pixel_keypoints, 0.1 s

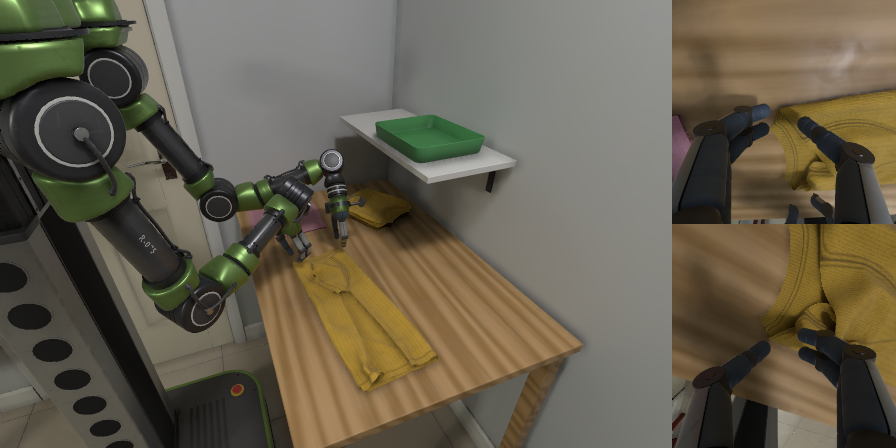R -119 88 1051, 17 80 57, 77 25 -58, 30, tips 0 -24 145, 12 23 146, -12 23 146. L 18 45 1116, 8 84 53, 20 51 -84, 30, tips 0 24 145, 12 -23 147, -12 -23 146. Base. Camera 1457, -3 -85 -52

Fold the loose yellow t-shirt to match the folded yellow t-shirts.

R449499508455544504465550509t500499500i500500501m500500501 L501476506505533498502518506t500501500i500499500m500500500
